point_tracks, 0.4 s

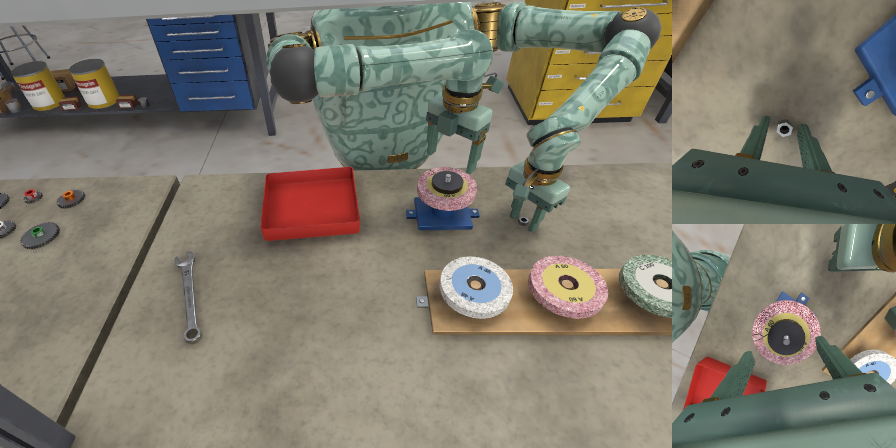R 236 -137 850, 6 70 71, 70 48 -53, 85. L 417 -11 917, 7 71 70, -54 -57 62, 40. Base. Camera 678, -6 -71 -71
0: (459.1, 103.2, 0.764)
1: (429.2, 146.4, 0.878)
2: (472.5, 166.7, 0.822)
10: (538.8, 175.4, 0.832)
11: (512.7, 210.7, 0.935)
12: (534.9, 225.9, 0.898)
base: (0.000, 0.000, 0.000)

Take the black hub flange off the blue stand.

0: (458.0, 111.7, 0.775)
1: (428.6, 153.4, 0.888)
2: (471.3, 173.8, 0.833)
10: (540.5, 169.1, 0.822)
11: (514.0, 205.6, 0.925)
12: (536.6, 220.8, 0.887)
